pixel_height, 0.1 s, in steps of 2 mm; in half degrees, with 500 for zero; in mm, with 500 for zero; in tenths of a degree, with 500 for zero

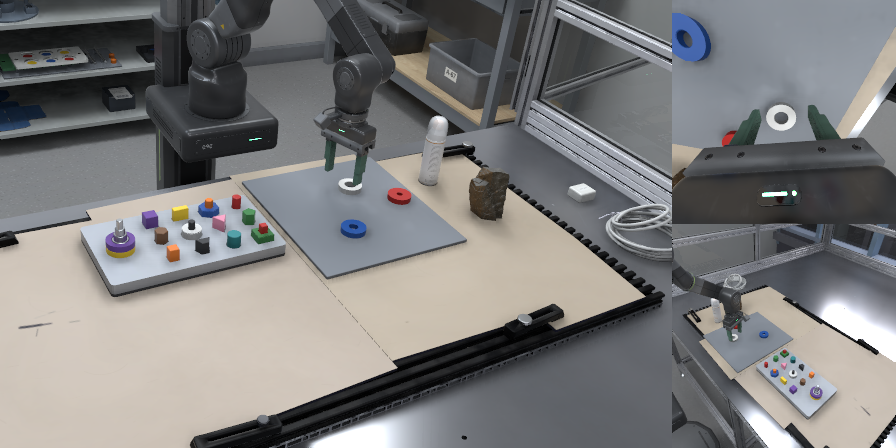R 105 842 1522, -1 100 0, -77 0 64, 68. Base. Camera 1732, 6 54 84, 99 -10 0

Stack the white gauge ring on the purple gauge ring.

R350172441500500499500 B500500500
